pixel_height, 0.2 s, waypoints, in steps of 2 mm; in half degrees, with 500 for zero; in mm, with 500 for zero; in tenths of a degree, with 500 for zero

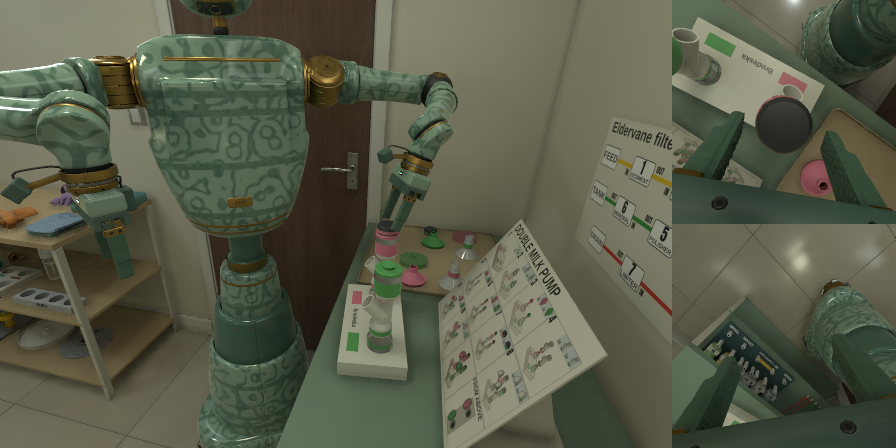R -352 275 478, 1 100 -1, -72 1 70, 80. L 130 308 726, -34 94 -7, -15 2 99, 68. Base. Camera 1366, 0 40 91, 100 0 0

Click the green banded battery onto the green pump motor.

R115259546 L401210537496499499500 B500500500
